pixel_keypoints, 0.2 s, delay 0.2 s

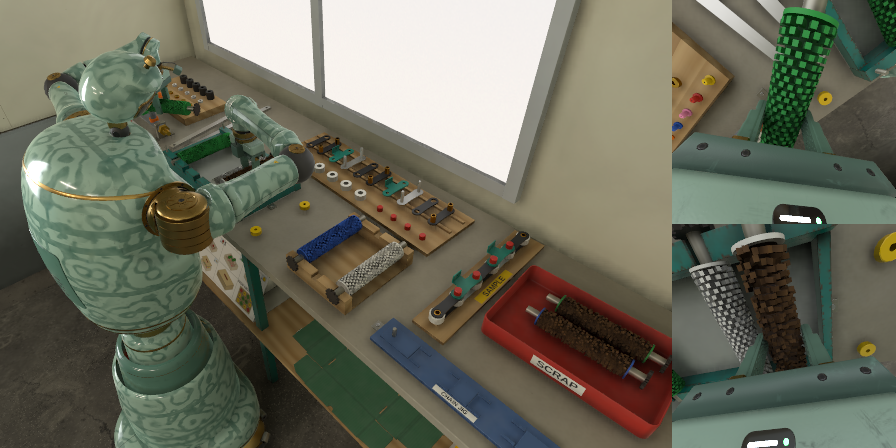R -257 -156 1417, 2 76 65, 68 47 -56, 47. L -608 -412 1636, 2 75 66, -25 64 -73, 47. Base. Camera 888, -2 -75 -66

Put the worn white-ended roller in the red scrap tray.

R419356451420405452429416456 L318272507328326511328317503 B500500500
